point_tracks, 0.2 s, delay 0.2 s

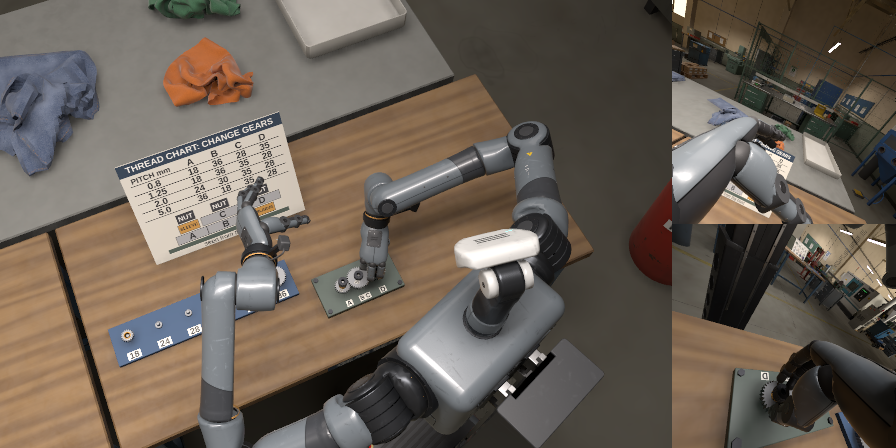R 104 103 1797, 0 45 89, -15 88 -45, 30, tips 16 23 124, 26 70 125, 6 70 125, -13 40 66. L -109 -41 1385, 53 -43 73, 79 57 -23, 96, tips 17 13 122, 29 -106 123, 6 -107 125, -18 -107 121. Base. Camera 2581, 0 -45 -89
0: (378.9, 243.6, 1.690)
1: (377.3, 255.0, 1.809)
2: (374.7, 273.0, 1.786)
3: (0.016, 0.023, 0.124)
4: (0.026, 0.070, 0.125)
5: (0.006, 0.070, 0.125)
6: (-0.013, 0.040, 0.066)
10: (240.4, 229.0, 1.297)
11: (302.1, 219.0, 1.371)
12: (256.3, 185.4, 1.398)
13: (0.017, 0.013, 0.122)
14: (0.029, -0.106, 0.123)
15: (0.006, -0.107, 0.125)
16: (-0.018, -0.107, 0.121)
base: (0.000, 0.000, 0.000)

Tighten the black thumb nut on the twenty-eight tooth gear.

0: (377.6, 243.9, 1.690)
1: (368.9, 257.4, 1.805)
2: (382.2, 271.0, 1.788)
3: (0.016, 0.024, 0.124)
4: (0.025, 0.070, 0.124)
6: (-0.013, 0.040, 0.067)
10: (240.1, 229.4, 1.297)
11: (301.9, 219.4, 1.371)
12: (256.1, 185.8, 1.398)
